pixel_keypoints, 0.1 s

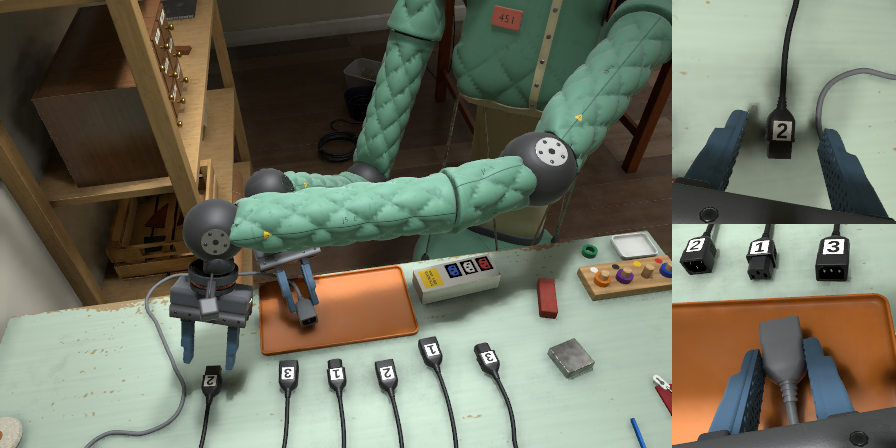R -59 138 949, 31 94 -14, -94 28 -21, 30. L -192 202 816, -12 93 35, -99 -14 4, 54. Camera 799, -6 -71 -70

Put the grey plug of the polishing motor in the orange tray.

R448524508473616505463622511 L380580487349685476396700469
